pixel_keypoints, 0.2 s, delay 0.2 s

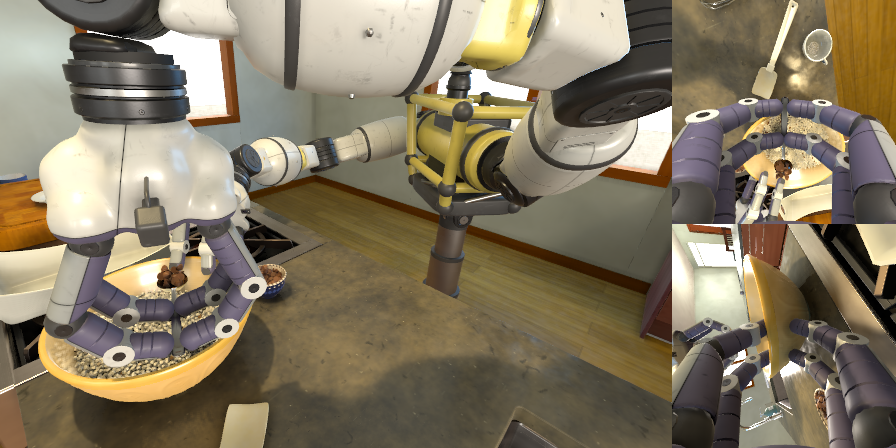R -266 92 646, -4 74 -68, 2 68 74, 26, tips 29 -30 234, 29 22 234, -29 20 234, -29 -26 234. L -180 124 380, -5 91 42, -89 15 -43, 5, tips 29 16 210, 29 -14 211, -29 -12 211, -29 13 210. Camera 466, 3 -90 -43

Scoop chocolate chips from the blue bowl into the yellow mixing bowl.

R381502502360561509366576492t500504499i500495498m500496499r500507498 L293533436300690427322683421t500496498i500505497m500503498r500498499
